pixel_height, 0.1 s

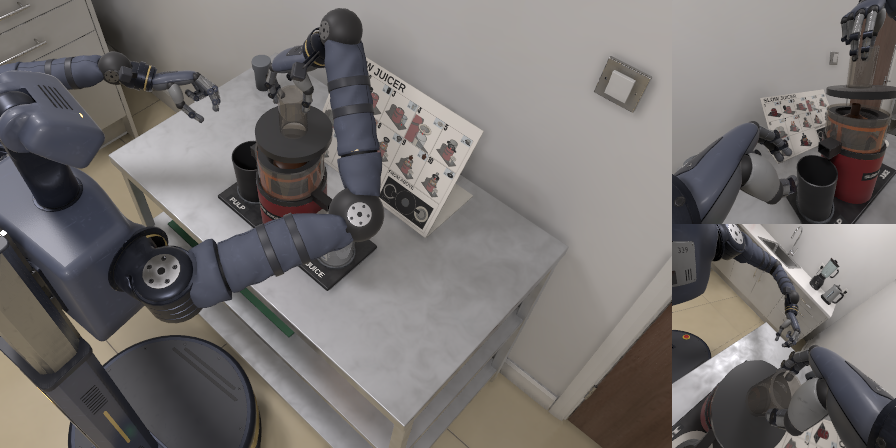R -83 841 930, 0 100 0, -84 0 54, 49, tips 16 12 124, 25 76 126, 6 76 125, -10 43 56, -22 42 51. L -297 1013 1081, 57 72 -40, -79 35 -50, 28, tips 15 -25 124, 24 -68 126, 6 -68 125, -10 -40 66, -22 -39 60. Base. Camera 1245, 1 80 60, 100 -1 0

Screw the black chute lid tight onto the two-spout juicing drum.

R286103392500497500485t505555477i496470491m499471489r500500500l500500500 L206111231t500500500i500500500m500500500r500500500l500500499 B500500500
